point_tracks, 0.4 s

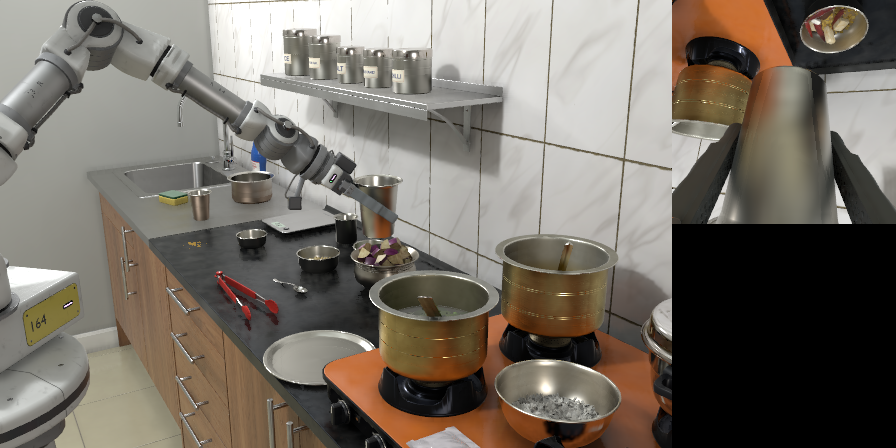R 92 -25 1314, 81 52 28, -14 -29 95, 68. Camera 599, -3 -96 -29
0: (332.3, 174.5, 1.281)
1: (390.0, 216.1, 1.272)
2: (380.0, 203.3, 1.356)

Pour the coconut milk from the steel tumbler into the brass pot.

0: (358.4, 183.5, 1.197)
1: (418.3, 229.3, 1.183)
2: (411.8, 215.9, 1.258)
